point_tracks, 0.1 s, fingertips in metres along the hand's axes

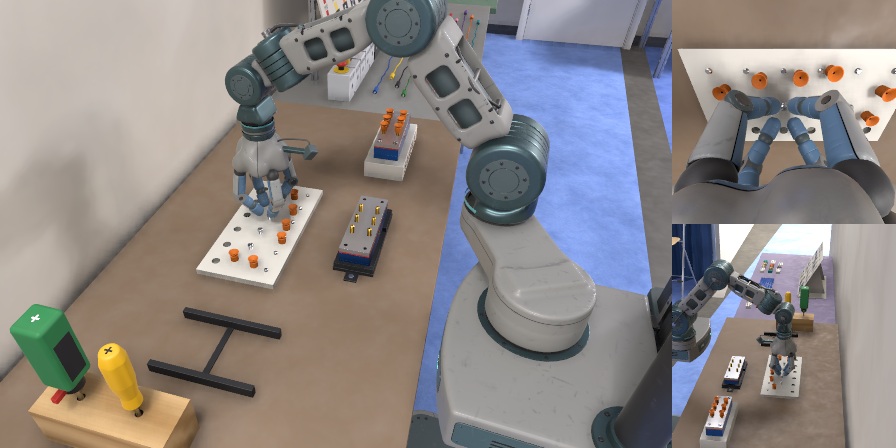R -136 -39 1014, 2 78 62, -87 32 -37, 20, tips 0 -19 157, 19 0 157, 0 19 157, -19 0 157. Base. Camera 654, -1 -78 -63
0: (260.4, 151.4, 0.939)
1: (276.0, 200.7, 1.021)
2: (257.7, 206.6, 1.007)
3 thumb: (0.000, -0.019, 0.157)
4 index: (0.019, 0.000, 0.157)
5 middle: (0.000, 0.019, 0.157)
6 ring: (-0.019, 0.000, 0.157)
base: (0.000, 0.000, 0.000)

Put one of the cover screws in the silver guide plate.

0: (261.3, 159.4, 0.950)
1: (276.7, 207.4, 1.032)
2: (258.6, 213.4, 1.017)
4 index: (0.020, 0.000, 0.157)
5 middle: (0.000, 0.020, 0.157)
6 ring: (-0.020, 0.000, 0.157)
